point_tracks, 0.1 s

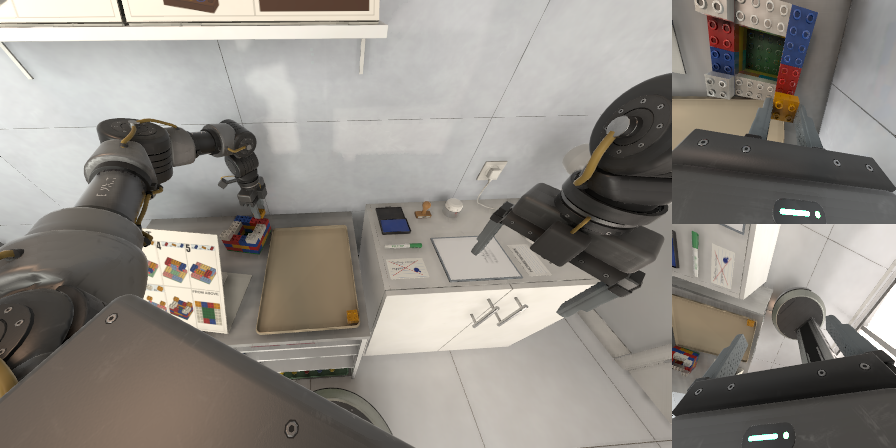R 263 72 321, 0 69 73, 60 58 -55, 110. L -283 -46 828, 0 68 73, 15 -72 67, 30. Base. Camera 686, 0 -68 -73
0: (588.1, 212.7, 0.233)
1: (476.2, 244.1, 0.356)
2: (572.7, 309.2, 0.285)
10: (249.2, 184.3, 0.740)
11: (260.9, 205.9, 0.845)
12: (255.7, 215.3, 0.811)
base: (0.000, 0.000, 0.000)

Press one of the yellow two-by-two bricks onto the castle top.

0: (587.9, 212.6, 0.233)
1: (476.2, 244.0, 0.357)
2: (572.5, 309.0, 0.285)
10: (249.5, 185.0, 0.742)
11: (260.6, 207.5, 0.843)
12: (256.5, 214.8, 0.817)
